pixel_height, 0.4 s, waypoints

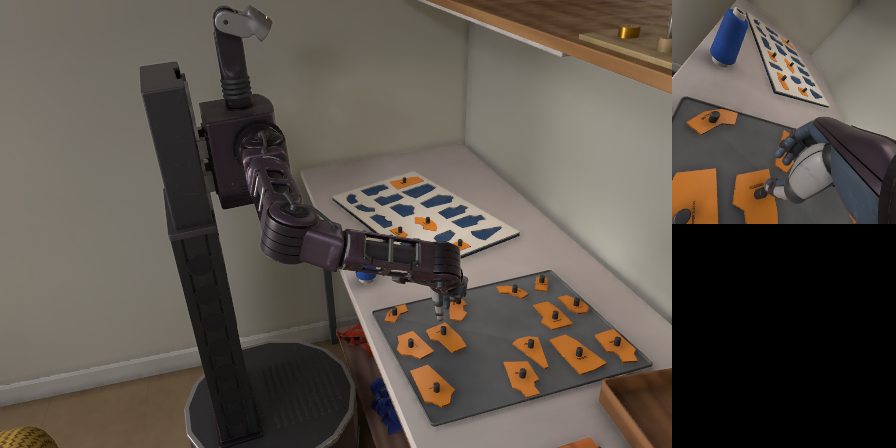R 156 728 918, 0 100 1, 32 -1 95, 24, tips 13 21 105, 20 57 105, 5 57 105, -8 34 55, -19 34 49. Base. Camera 782, -4 49 87, 100 8 0

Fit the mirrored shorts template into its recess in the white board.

R442317049499507500499t500499500i500500500m500500500r500500500l500500500
